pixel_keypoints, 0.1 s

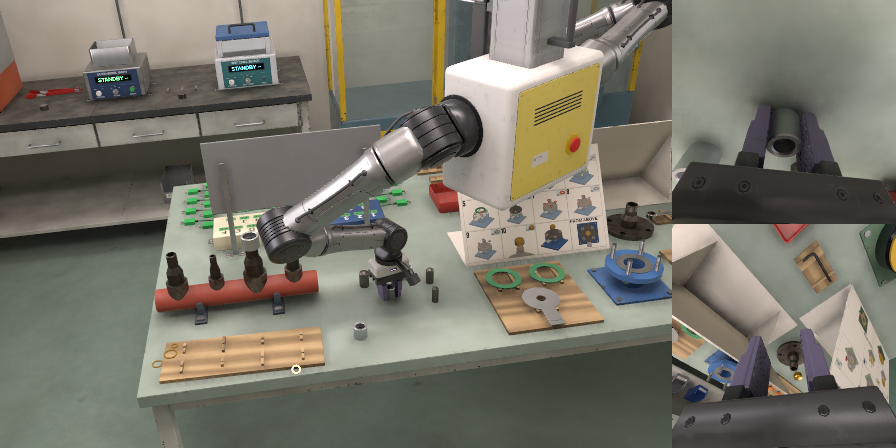R 554 -329 1931, 6 87 50, 35 -48 80, 34. L 140 178 1741, 6 87 50, -92 24 -31, 29. Base. Camera 1045, -6 -87 -50

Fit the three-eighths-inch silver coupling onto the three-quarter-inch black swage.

R691270500686335500688326500 L550536496545597497557591496 B500500500
